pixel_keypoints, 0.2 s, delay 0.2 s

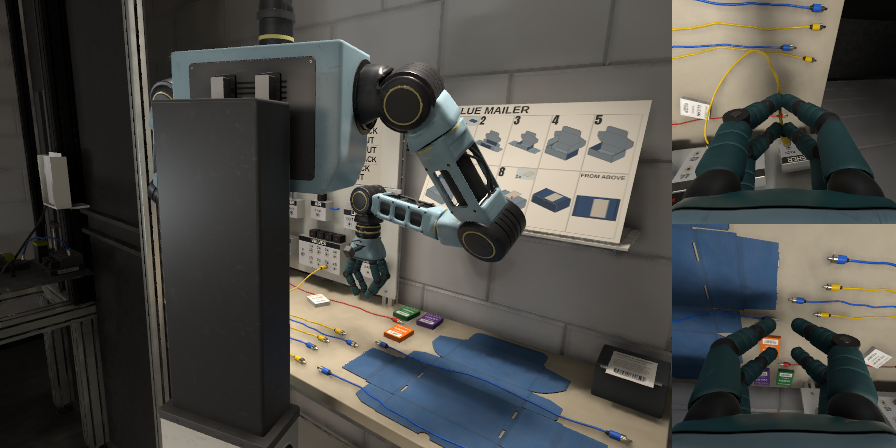R 73 159 1010, -2 98 22, -81 -14 56, 15, tips 19 -16 131, 19 15 131, -19 16 131, -19 -15 131. L -267 20 1338, -14 93 34, -75 -32 58, 0, tips 18 4 132, 19 -6 133, -19 -8 132, -19 5 132. Base. Camera 520, 2 -98 -21

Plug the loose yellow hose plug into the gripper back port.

R533525503536598503527594500t500500500i500499500m500500500r500499500 L441430536433479537437482537t500482490i500530482m500527483r500473483 B500500500
